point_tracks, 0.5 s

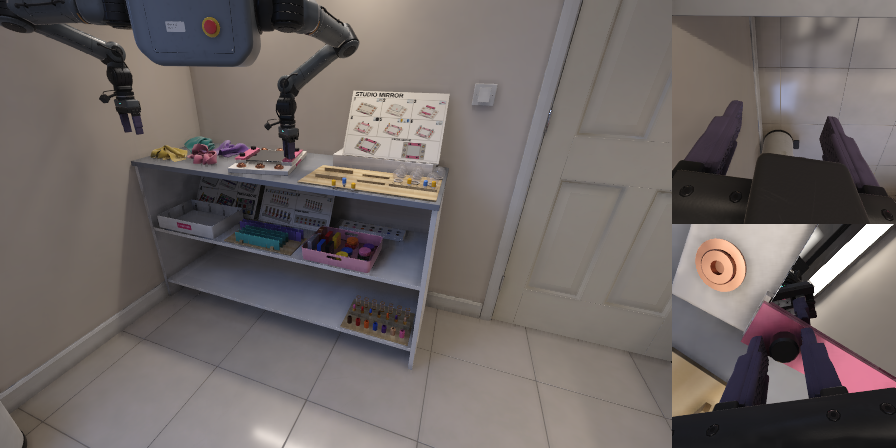R -210 -309 1447, -1 90 44, -58 -36 73, 33. L -853 -395 1358, -1 90 44, 86 24 -46, 76. Base. Camera 1239, 1 -90 -44
0: (286.8, 126.6, 1.395)
1: (291.1, 155.3, 1.428)
2: (285.6, 152.9, 1.467)
10: (124.7, 98.9, 1.305)
11: (139.1, 130.5, 1.336)
12: (126.1, 128.2, 1.380)
base: (0.000, 0.000, 0.000)

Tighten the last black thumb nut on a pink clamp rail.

0: (286.7, 126.5, 1.395)
1: (289.3, 154.5, 1.440)
2: (287.2, 153.6, 1.454)
